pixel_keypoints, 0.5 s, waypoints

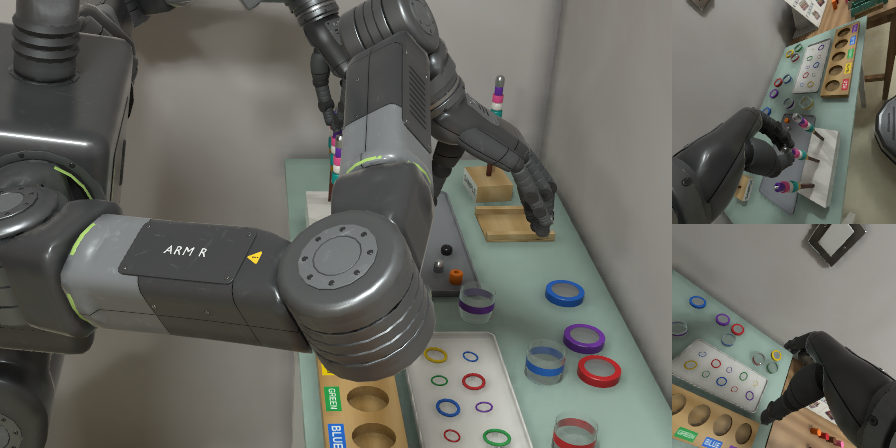R 142 -10 1123, -4 88 48, 100 0 8, 96, tips 15 -12 123, 21 106 124, 4 106 125, -13 107 122, -28 104 102. L 1 -145 1549, -5 87 49, -73 -36 58, 5, tips 15 -36 124, 24 -54 125, 6 -58 125, -10 -42 56, -22 -42 51. Base. Camera 1584, 4 -87 -48

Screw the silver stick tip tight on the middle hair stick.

R654320500 L506219500499338501503347499t500501500i500499500m500499500r500501500l500500500 B500500500
